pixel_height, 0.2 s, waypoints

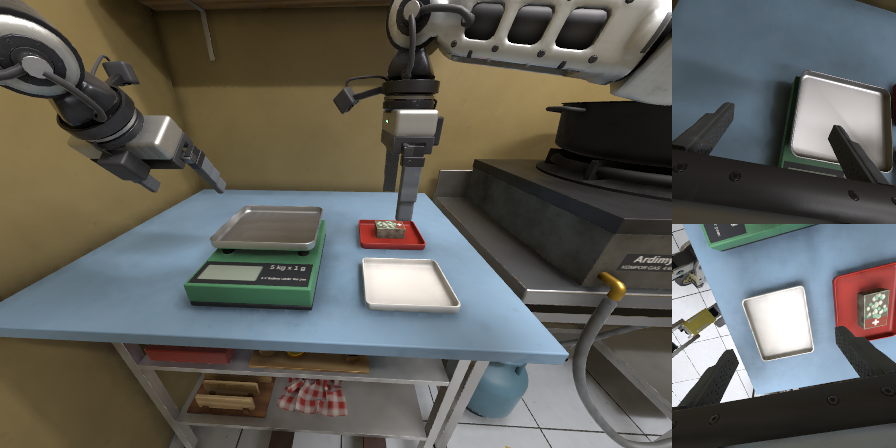R 94 121 332, 0 100 0, 5 0 100, 110. L -254 113 365, 3 76 64, 100 0 -5, 107. Base. Camera 292, 0 46 89, 100 0 0

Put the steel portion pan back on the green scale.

R395195170 L167177195500500500503 B500500500
